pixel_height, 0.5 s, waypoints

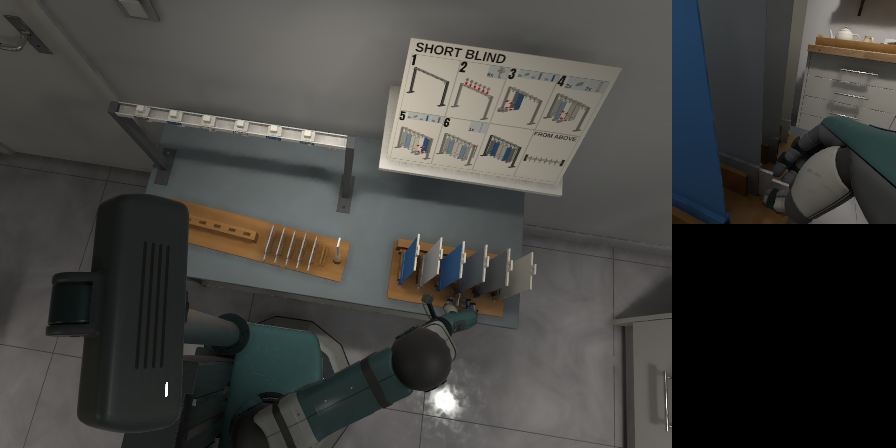R 354 1274 138, 13 81 57, 99 -6 -15, 15, tips 15 32 124, 21 62 125, 4 61 125. Base. Camera 1316, 1 96 27, 100 -1 0

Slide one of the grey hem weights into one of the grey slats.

R459307039500504500488t500506501i500492501m500493500 B500500500
